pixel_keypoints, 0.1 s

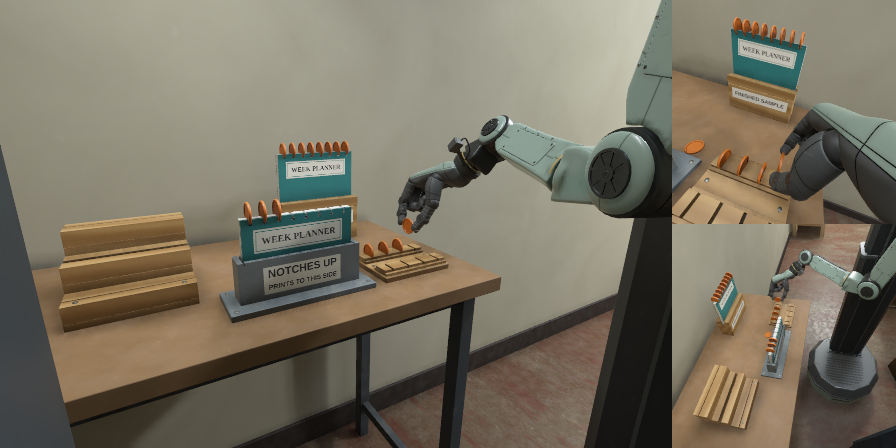R 172 -6 855, -40 91 12, -45 -30 84, 18, tips 19 31 148, 20 82 150, 8 53 80, -13 49 72. Base. Camera 1112, -1 -96 -27

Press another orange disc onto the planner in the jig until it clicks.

R585407461565483469558478455t501509498i501491498m500500497r500501497 B500500500
